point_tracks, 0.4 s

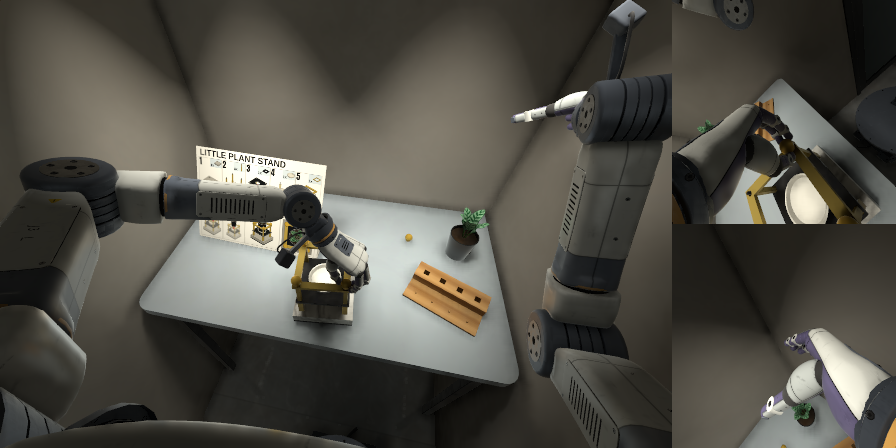R 386 -200 508, -19 -22 96, 97 -18 16, 96, tips 15 -12 123, 21 106 124, 4 106 125, -13 107 122, -28 104 102. L 23 134 630, -1 66 75, -93 -28 23, 17, tips 15 -30 124, 24 -62 125, 6 -62 125, -10 -42 58, -22 -41 52. Base. Camera 1568, 0 -66 -75
0: (623.9, 100.0, 0.393)
1: (518.3, 117.5, 0.498)
2: (572.3, 110.1, 0.517)
3: (0.015, -0.012, 0.123)
4: (0.021, 0.106, 0.124)
5: (0.004, 0.106, 0.125)
6: (-0.013, 0.107, 0.122)
7: (-0.028, 0.104, 0.102)
10: (347.2, 251.1, 0.540)
11: (337.4, 279.4, 0.634)
12: (352.8, 284.7, 0.626)
13: (0.015, -0.030, 0.124)
14: (0.024, -0.062, 0.125)
15: (0.006, -0.062, 0.125)
16: (-0.010, -0.042, 0.058)
17: (-0.022, -0.041, 0.052)
base: (0.000, 0.000, 0.000)

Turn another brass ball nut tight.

0: (623.7, 100.1, 0.393)
1: (518.3, 117.6, 0.499)
2: (572.2, 110.2, 0.517)
10: (347.5, 251.0, 0.540)
11: (343.8, 278.1, 0.636)
12: (347.6, 286.3, 0.623)
13: (0.015, -0.036, 0.123)
14: (0.023, -0.058, 0.124)
15: (0.006, -0.059, 0.124)
16: (-0.010, -0.042, 0.057)
17: (-0.022, -0.042, 0.051)
